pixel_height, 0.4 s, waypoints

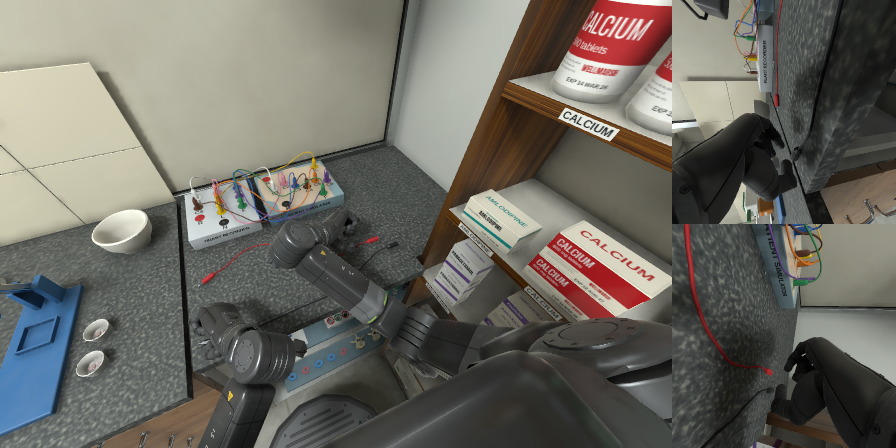R 50 517 411, 74 67 6, -2 -7 100, 11, tips 18 29 107, 18 66 108, 6 43 74, -10 40 66, -22 40 59. L -268 549 180, -72 67 -17, 29 7 -95, 9, tips 18 -30 107, 18 -64 108, 6 -43 74, -10 -40 66, -21 -39 60. Base. Camera 572, 0 74 67, 100 0 0

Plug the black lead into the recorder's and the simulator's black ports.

R354240055t500500500i500500500m500500500r500500500l500500499 L209341002500508500494t500495500i501506500m500500500r500500500l500500501 B500500500
